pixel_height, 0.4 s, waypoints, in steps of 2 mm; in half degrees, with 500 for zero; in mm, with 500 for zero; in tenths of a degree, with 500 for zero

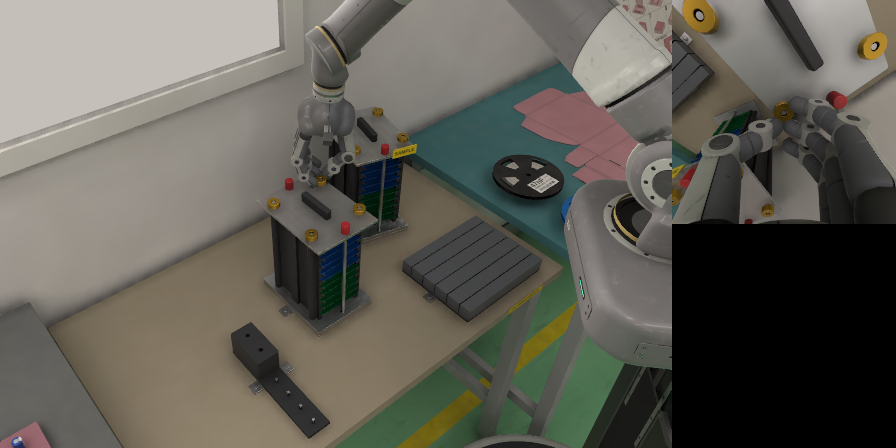R -20 801 1085, -8 100 0, -100 -8 1, 0, tips 0 -13 174, 30 15 179, 0 9 176, -30 9 176. Base. Camera 1826, 1 66 75, 100 -1 0

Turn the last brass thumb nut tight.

R321170512499514499500t500507498i500490497m500499501r500501501 B500500500
